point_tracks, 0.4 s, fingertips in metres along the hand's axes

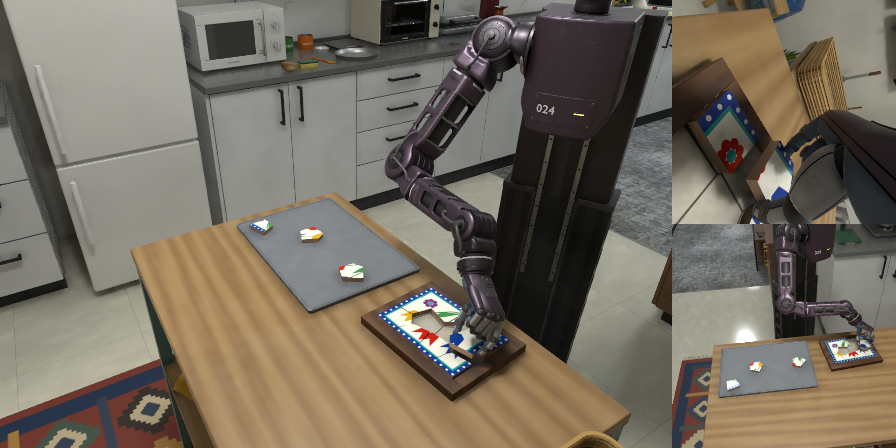R 237 206 899, -41 88 24, 50 43 -75, 32, tips 13 9 104, 12 69 105, 6 37 53, -9 36 47, -19 35 43. Base. Camera 683, -2 -87 -50
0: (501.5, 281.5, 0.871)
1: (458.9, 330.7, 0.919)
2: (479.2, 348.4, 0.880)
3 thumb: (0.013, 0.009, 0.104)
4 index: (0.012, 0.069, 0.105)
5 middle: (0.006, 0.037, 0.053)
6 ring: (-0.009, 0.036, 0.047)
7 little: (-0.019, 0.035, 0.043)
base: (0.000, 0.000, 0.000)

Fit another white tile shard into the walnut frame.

0: (502.2, 281.0, 0.872)
1: (462.8, 333.1, 0.914)
2: (477.2, 345.3, 0.887)
3 thumb: (0.013, 0.020, 0.103)
4 index: (0.013, 0.059, 0.105)
7 little: (-0.018, 0.035, 0.043)
